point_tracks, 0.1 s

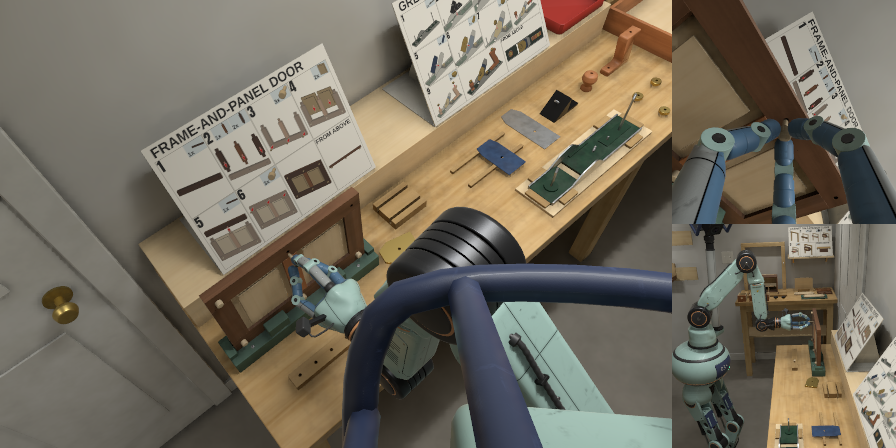R -65 74 933, -66 -58 48, 59 -79 -13, 9, tips 0 -12 146, 11 6 146, -10 6 146. Base. Camera 1890, -10 -56 -82
0: (343.8, 309.4, 0.875)
1: (293.8, 271.2, 0.935)
2: (303.3, 258.5, 0.931)
3: (0.000, -0.012, 0.146)
4: (0.011, 0.006, 0.146)
5: (-0.010, 0.006, 0.146)
base: (0.000, 0.000, 0.000)

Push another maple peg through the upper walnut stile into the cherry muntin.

0: (342.1, 307.0, 0.878)
1: (293.8, 267.3, 0.938)
2: (300.4, 258.4, 0.935)
3: (0.000, -0.008, 0.144)
4: (0.006, 0.004, 0.144)
5: (-0.005, 0.003, 0.144)
